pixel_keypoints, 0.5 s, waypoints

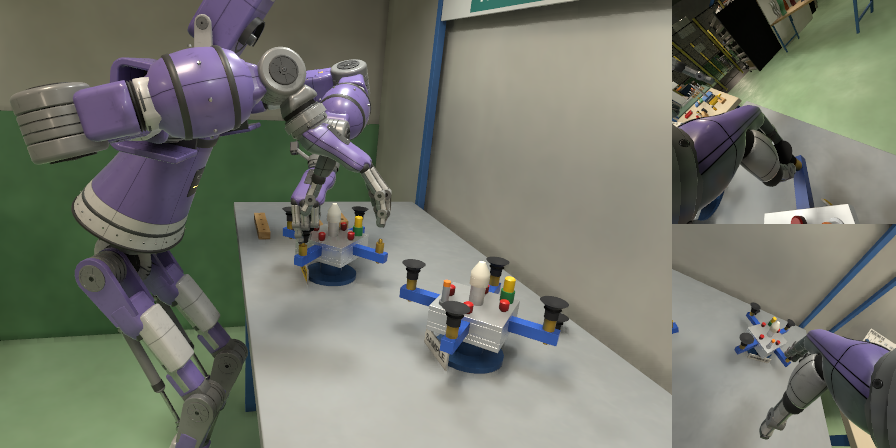R 11 -18 766, -6 95 31, 99 10 -10, 96, tips 15 -12 123, 21 106 124, 4 106 125, -13 107 122. L -67 23 1013, -6 95 31, 29 -28 92, 8, tips 16 -30 123, 16 -61 125, 7 -44 63, -10 -43 56. Base. Camera 468, 6 -95 -31

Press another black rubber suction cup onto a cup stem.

R511365500t500500500r500500500 L469437506468519502465524509t501487497i502514495m500500500r500501501 B500500500
